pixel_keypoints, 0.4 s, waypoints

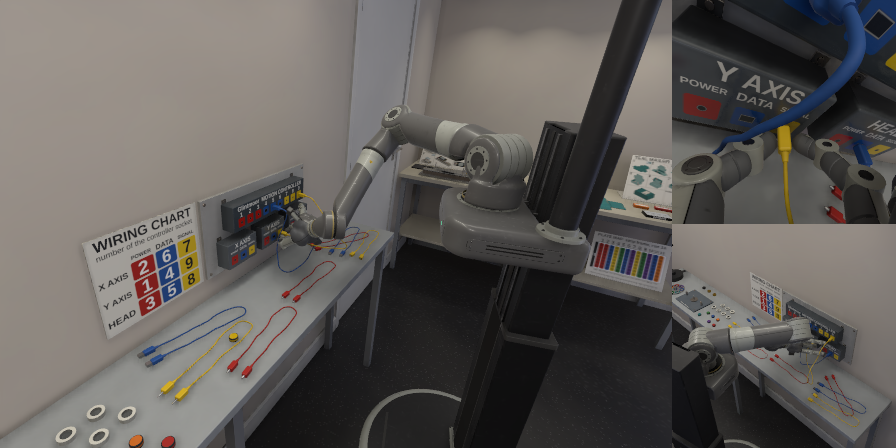R -183 37 1300, -63 12 76, 51 -68 53, 16, tips 0 -19 175, 30 123 158, 0 19 178, -30 123 159. Base. Camera 1523, 6 -91 -41

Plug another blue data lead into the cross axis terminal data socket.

R494503446472522450479508457t500496501i500502498m500501500r500502498
